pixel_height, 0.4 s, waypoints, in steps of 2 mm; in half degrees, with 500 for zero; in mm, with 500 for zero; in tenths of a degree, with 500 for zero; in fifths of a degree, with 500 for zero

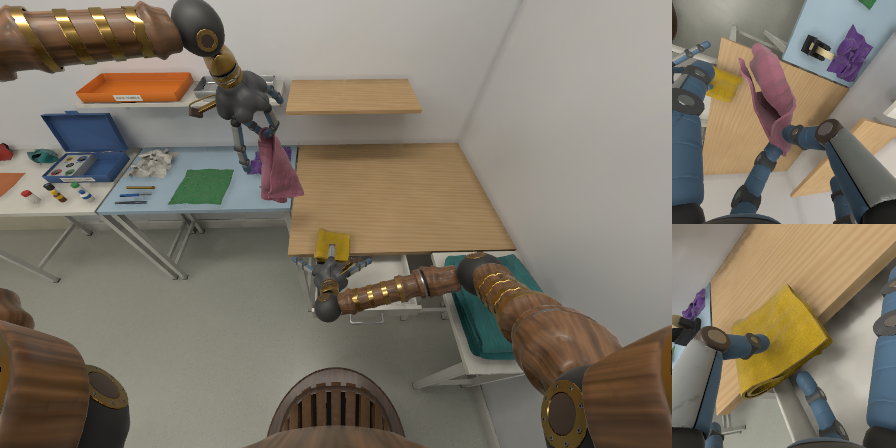R -13 859 492, 3 50 86, -2 87 -50, 57, tips 0 -38 178, 143 0 160, 0 38 179, -146 0 157. L -203 395 631, 12 93 36, -94 -1 35, 0, tips 0 11 176, 116 0 177, 1 -9 175, -115 0 177. Base. Head 0 52. Camera 1658, 0 79 61, 100 0 0

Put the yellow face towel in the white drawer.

R332251399500500500501t500501500i503500497m500500500r500500500 L263131632500500500501t500480485i500500500m499529477r500500500 E500500
